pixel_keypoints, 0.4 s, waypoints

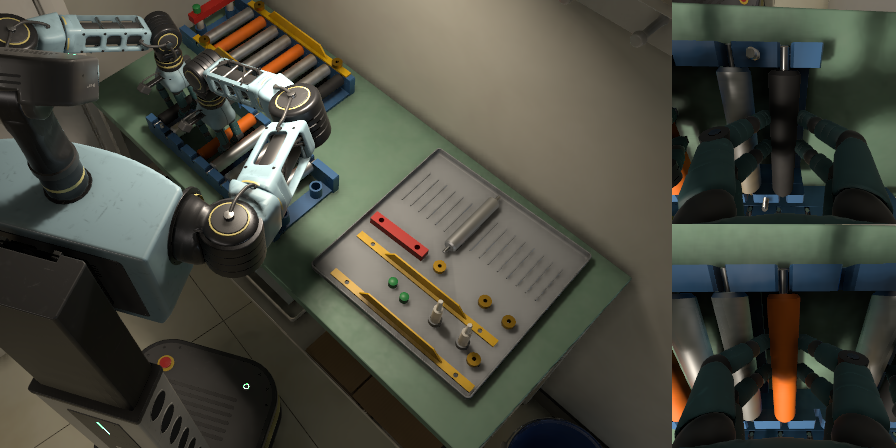R -263 -195 1547, 0 52 86, -71 -60 37, 23, tips 19 -19 130, 19 19 130, -19 20 130, -19 -19 130. L -365 -283 1597, 0 53 85, -71 -60 37, 22, tips 19 19 130, 19 -19 130, -19 -19 130, -19 19 130. Base. Camera 1264, 0 -53 -85

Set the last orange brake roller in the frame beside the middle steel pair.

R377321500389378502381368498t500501500i500501500m500499500r500499500 L337267500343317499350326502t500501500i500501500m500499500r500499500 B500500500
